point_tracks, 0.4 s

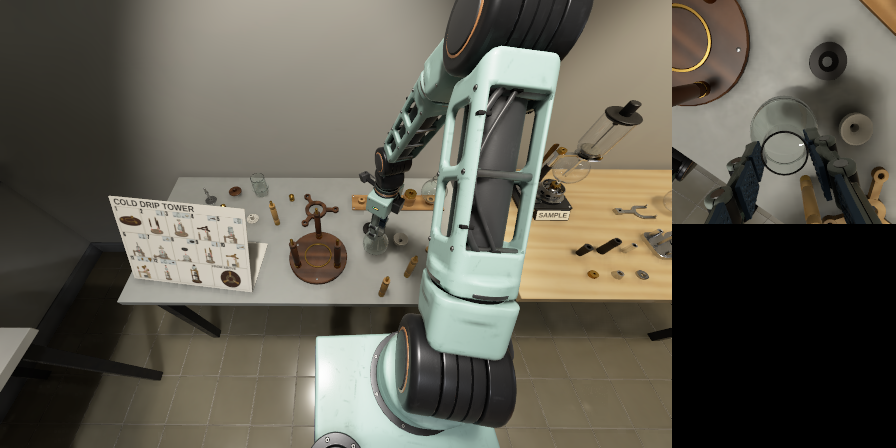R 132 16 823, 1 58 82, 59 -66 46, 43. Base. Camera 1575, 0 -58 -82
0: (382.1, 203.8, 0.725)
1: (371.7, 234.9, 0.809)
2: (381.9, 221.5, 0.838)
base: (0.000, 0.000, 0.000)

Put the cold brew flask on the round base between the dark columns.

0: (358.9, 178.3, 0.686)
1: (351.2, 213.3, 0.770)
2: (360.8, 201.1, 0.797)
